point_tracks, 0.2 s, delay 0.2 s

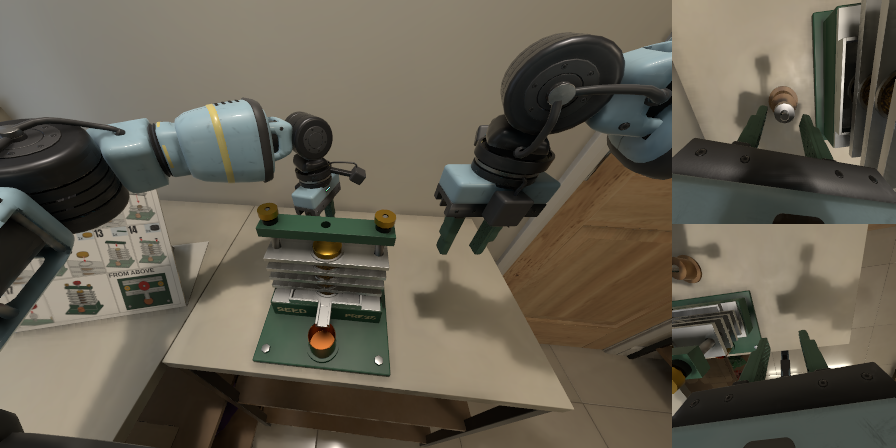R 188 31 337, 0 74 67, 100 0 1, 41. L -24 9 514, 13 77 62, -43 60 -67, 46. Base. Head 5 42. Camera 450, 0 -74 -67
0: (499.4, 172.4, 0.257)
1: (439.6, 243.7, 0.337)
2: (480.0, 243.6, 0.337)
10: (315.1, 180.4, 0.440)
11: (317.6, 236.3, 0.492)
12: (330.9, 218.6, 0.536)
base: (0.000, 0.000, 0.000)
head: (0.088, 0.734)

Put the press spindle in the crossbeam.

0: (499.4, 172.8, 0.257)
1: (439.6, 244.0, 0.337)
2: (480.0, 243.9, 0.337)
10: (316.1, 189.2, 0.453)
11: (318.4, 242.8, 0.505)
12: (331.4, 225.0, 0.549)
